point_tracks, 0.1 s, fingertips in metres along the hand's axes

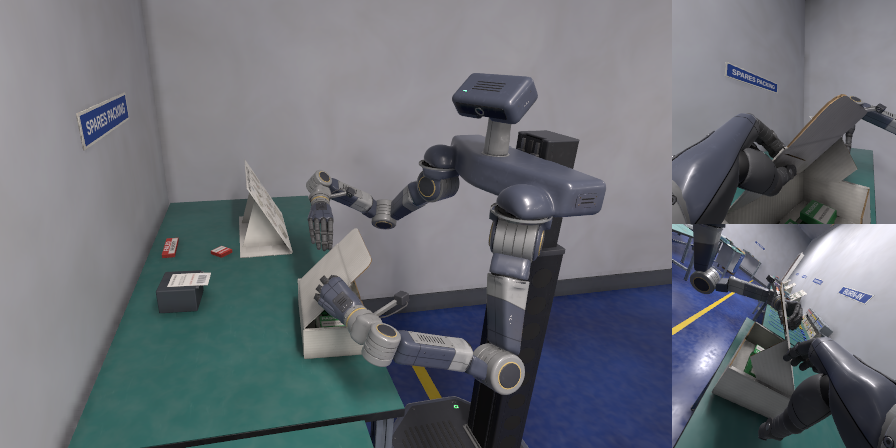R -26 66 1359, 5 100 -3, 5 -3 -100, 90, tips 15 -6 124, 21 99 125, 4 100 125, -12 100 121, -28 100 105. L 1 158 1109, -12 3 99, 67 74 6, 3, tips 16 -37 124, 17 -56 124, 5 -55 123, -13 -51 120, -27 -56 109. Base. Camera 1552, 1 -93 -38
0: (324.7, 205.5, 1.362)
1: (325.9, 244.4, 1.414)
2: (327.2, 245.1, 1.304)
3 thumb: (0.015, -0.006, 0.124)
4 index: (0.021, 0.099, 0.125)
5 middle: (0.004, 0.100, 0.125)
6 ring: (-0.012, 0.100, 0.121)
7 little: (-0.028, 0.100, 0.105)
10: (342.1, 292.5, 0.990)
11: (338.5, 290.1, 1.109)
12: (332.2, 283.2, 1.108)
13 thumb: (0.016, -0.037, 0.124)
14 index: (0.017, -0.056, 0.124)
15 middle: (0.005, -0.055, 0.123)
16 ring: (-0.013, -0.051, 0.120)
17 little: (-0.027, -0.056, 0.109)
base: (0.000, 0.000, 0.000)

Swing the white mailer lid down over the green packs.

0: (323.3, 190.5, 1.297)
1: (327.4, 230.5, 1.356)
2: (323.2, 232.7, 1.247)
5 middle: (0.004, 0.099, 0.126)
6 ring: (-0.013, 0.100, 0.122)
10: (340.9, 293.0, 0.992)
11: (337.4, 290.2, 1.111)
12: (332.0, 284.4, 1.110)
13 thumb: (0.016, -0.070, 0.107)
14 index: (0.020, -0.038, 0.116)
15 middle: (0.005, -0.044, 0.117)
16 ring: (-0.011, -0.046, 0.118)
